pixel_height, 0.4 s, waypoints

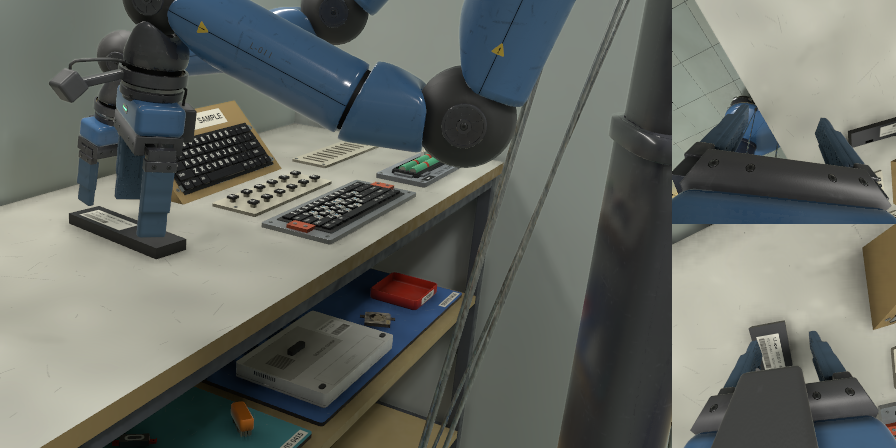R -339 392 1232, -16 98 13, 61 0 79, 69. L -194 278 829, -12 99 4, -44 -9 89, 94. Base. Camera 443, 2 32 95, 100 -7 0

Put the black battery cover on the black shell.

R113192056500500500500 L139205165 B500500500
